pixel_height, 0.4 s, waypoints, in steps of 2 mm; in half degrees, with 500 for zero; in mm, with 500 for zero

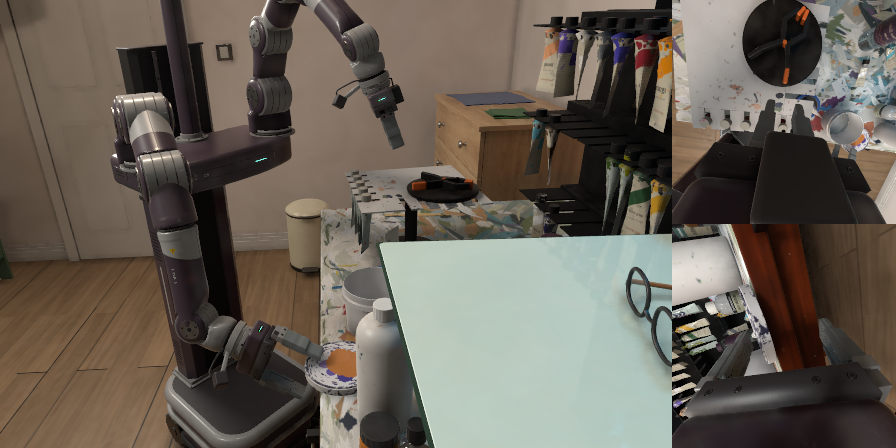R -78 605 714, 90 39 -19, -38 92 9, 94. L 124 273 1087, 34 94 1, 4 0 -100, 26. Camera 1370, -2 40 92, 100 4 0

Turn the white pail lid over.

R306361394491500457500 L394139549
